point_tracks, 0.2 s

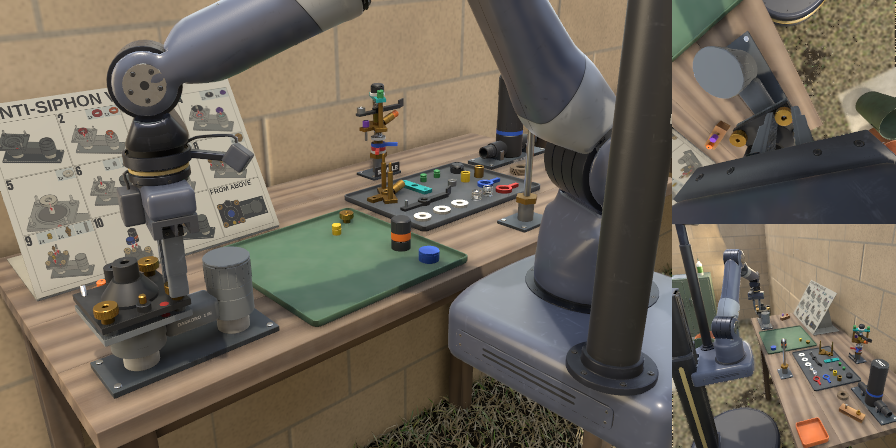R -181 62 731, 3 92 38, 42 33 -85, 24. Base. Camera 443, -4 -93 -37
0: (159.6, 176.7, 0.686)
1: (170.2, 270.6, 0.750)
2: (178.3, 286.3, 0.713)
base: (0.000, 0.000, 0.000)

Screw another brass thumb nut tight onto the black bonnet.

0: (160.4, 177.4, 0.686)
1: (170.5, 269.6, 0.754)
2: (180.1, 289.0, 0.709)
